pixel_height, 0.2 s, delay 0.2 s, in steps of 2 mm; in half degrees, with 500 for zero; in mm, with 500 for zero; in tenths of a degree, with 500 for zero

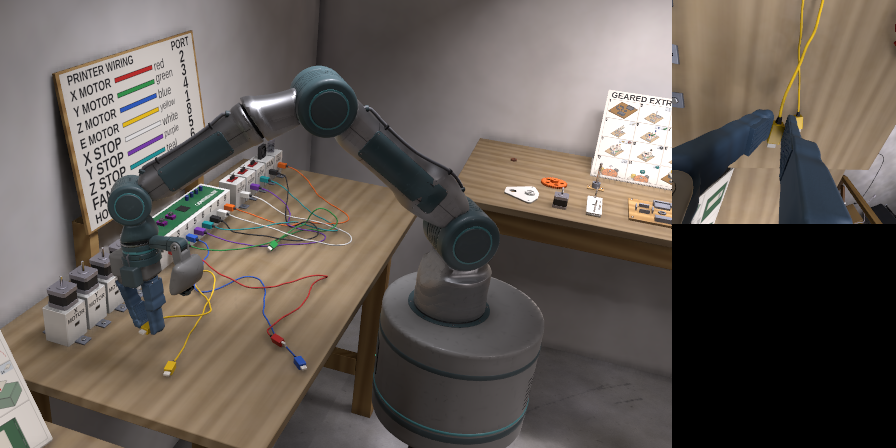R -284 782 1142, 15 99 -7, 89 -16 -42, 15. Base. Camera 1701, 3 43 90, 100 -7 0

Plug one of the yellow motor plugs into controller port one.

R160304462500536499485 B500500500
